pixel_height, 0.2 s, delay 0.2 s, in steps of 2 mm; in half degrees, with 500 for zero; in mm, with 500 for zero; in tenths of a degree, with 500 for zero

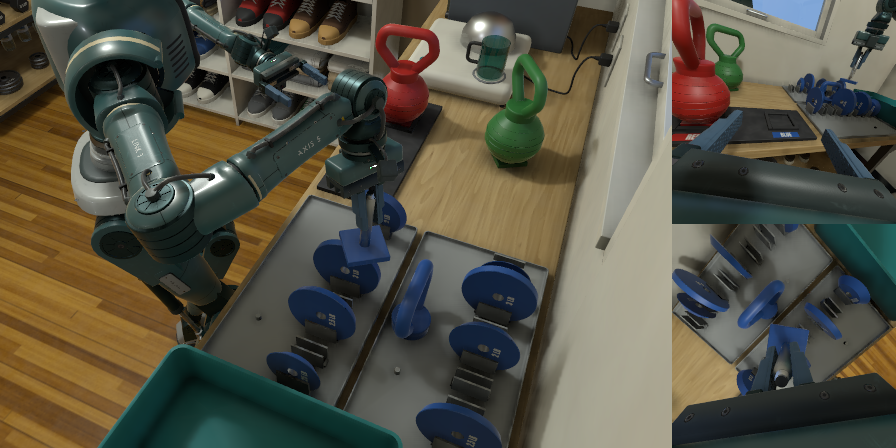R 53 636 618, 10 98 -17, -83 -1 -56, 18. L -73 740 1141, 73 11 -67, -67 1 -74, 110. Base. Camera 1712, 0 72 69, 100 0 0

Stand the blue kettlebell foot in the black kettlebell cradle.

R369174538501473499482 L304089486 B500500500
